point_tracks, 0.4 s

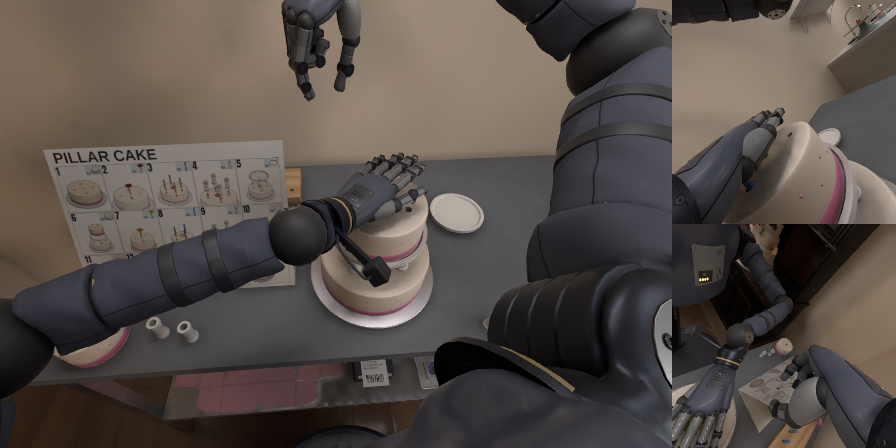R -15 -181 400, -1 69 73, -83 40 -39, 18, tips 15 24 124, 15 70 125, 7 43 74, -10 41 66, -21 39 60. L 90 -16 544, 34 25 90, -56 83 -1, 30, tips 55 -104 75, 26 -143 97, 4 -153 102, -18 -145 97, -40 -123 85. Base. Head -35 49. Camera 586, 0 -66 -75
0: (321.8, -35.0, 0.313)
1: (335.6, 81.1, 0.407)
2: (311.1, 87.6, 0.392)
3: (0.015, 0.024, 0.124)
4: (0.015, 0.070, 0.125)
5: (0.007, 0.043, 0.074)
6: (-0.010, 0.041, 0.066)
7: (-0.021, 0.039, 0.060)
10: (369.4, 190.6, 0.435)
11: (377.9, 225.6, 0.543)
12: (393.6, 202.5, 0.544)
13: (0.055, -0.104, 0.075)
14: (0.026, -0.143, 0.097)
15: (0.004, -0.153, 0.102)
16: (-0.018, -0.145, 0.097)
17: (-0.040, -0.123, 0.085)
base: (0.000, 0.000, 0.000)
head: (-0.610, 0.854)

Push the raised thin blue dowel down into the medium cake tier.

0: (322.0, -34.9, 0.314)
1: (335.7, 80.9, 0.409)
2: (311.3, 87.3, 0.394)
7: (-0.021, 0.039, 0.059)
10: (367.4, 197.4, 0.447)
11: (377.4, 229.9, 0.555)
12: (392.5, 207.0, 0.555)
base: (0.000, 0.000, 0.001)
